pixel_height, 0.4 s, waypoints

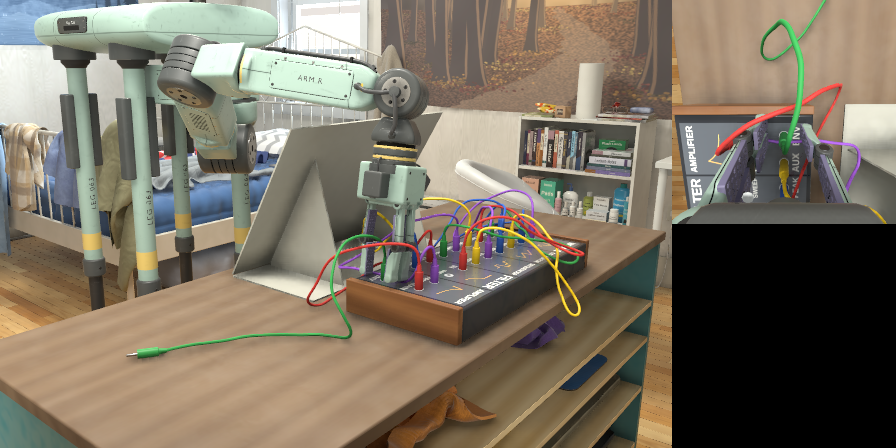R 66 293 922, -11 99 -13, -75 0 66, 42. Base. Camera 368, 0 24 97, 100 0 0

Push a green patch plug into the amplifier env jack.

R379260083 B500500500
